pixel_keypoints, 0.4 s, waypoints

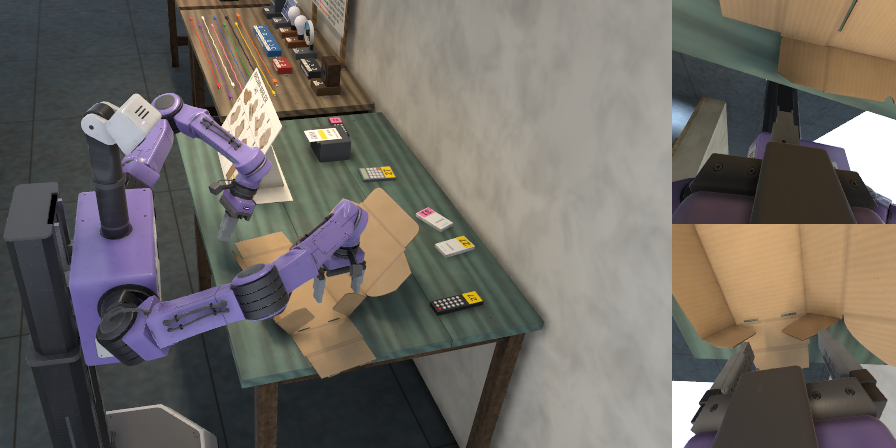R 2 163 1678, -12 82 56, 87 -18 45, 93. L -294 31 1813, -41 87 29, 50 48 -72, 0. Base. Camera 1229, 7 -81 -59

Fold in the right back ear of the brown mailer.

R504545502472610496515599501 L404456500389519500386513500 B500500500
